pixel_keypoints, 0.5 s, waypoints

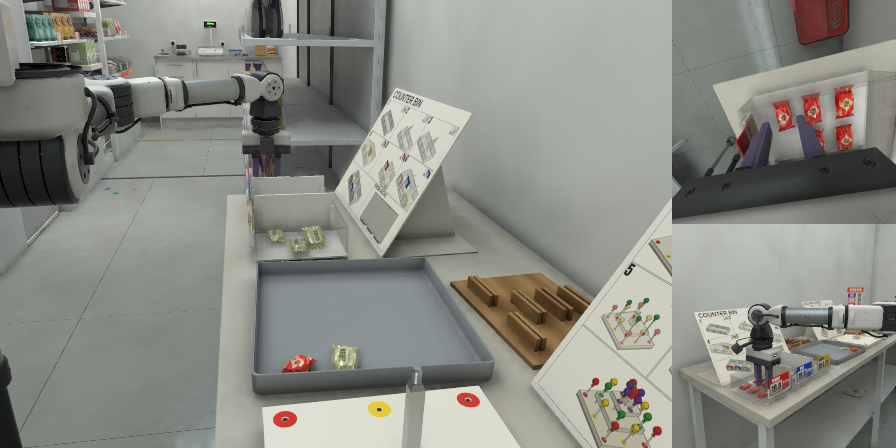R -166 -100 1269, -3 94 35, 98 -3 17, 35. Base. Camera 1247, 2 -94 -35

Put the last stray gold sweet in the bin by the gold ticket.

R435322414423404417448404417
